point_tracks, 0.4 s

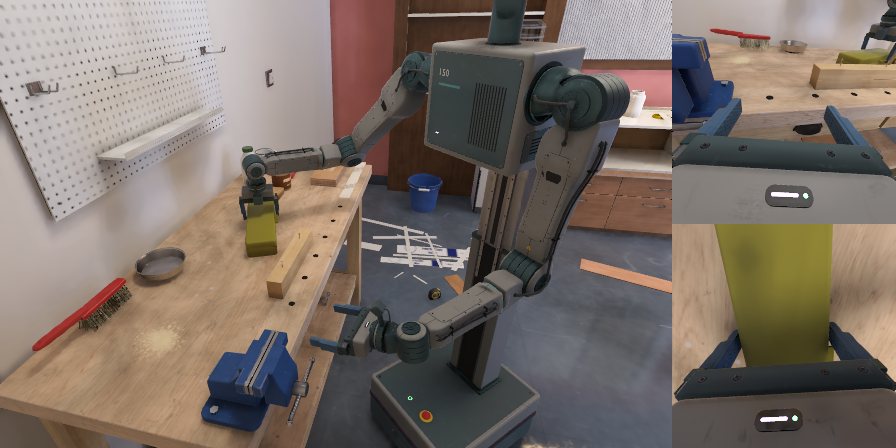R -283 -36 1468, 0 77 64, 99 -10 13, 110. L -20 239 926, -88 -6 47, 45 -46 77, 110. Camera 737, -3 -87 -50
0: (256.1, 187.1, 1.391)
1: (242.6, 215.1, 1.459)
2: (277.3, 211.7, 1.476)
10: (373.1, 333.1, 0.869)
11: (338.6, 306.3, 0.976)
12: (313.3, 342.1, 0.876)

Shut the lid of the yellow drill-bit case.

0: (257.9, 166.6, 1.340)
1: (243.9, 196.6, 1.409)
2: (279.8, 193.3, 1.426)
10: (373.3, 333.0, 0.869)
11: (338.7, 306.1, 0.976)
12: (313.4, 342.1, 0.876)
